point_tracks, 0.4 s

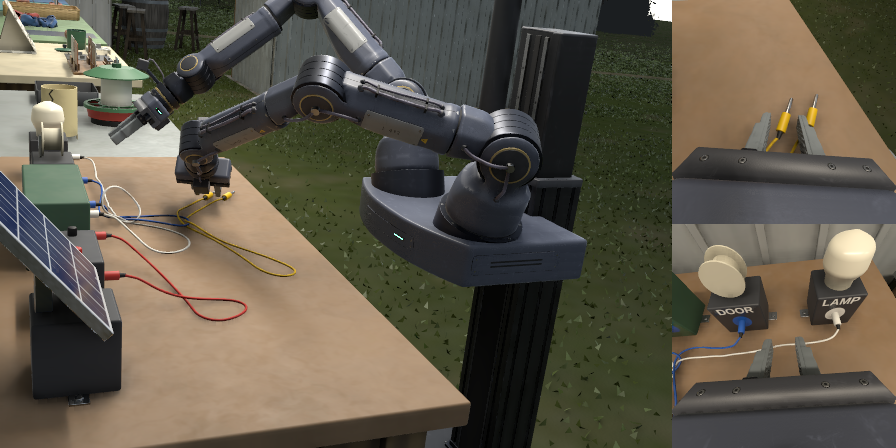R -482 -192 1712, -77 63 -10, -37 -31 87, 30. L -283 -75 1720, -6 37 93, 100 9 3, 35. Base. Camera 502, 9 -95 -30
0: (158.5, 101.7, 1.724)
1: (116.7, 137.9, 1.690)
2: (114.0, 133.0, 1.734)
10: (201.6, 165.0, 1.609)
11: (219.1, 190.0, 1.721)
12: (194.4, 187.8, 1.719)
base: (0.000, 0.000, 0.000)

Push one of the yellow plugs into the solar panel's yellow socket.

0: (158.5, 101.7, 1.724)
1: (116.7, 137.9, 1.690)
2: (113.9, 133.0, 1.734)
10: (201.2, 168.8, 1.614)
11: (218.7, 193.5, 1.726)
12: (194.0, 191.3, 1.724)
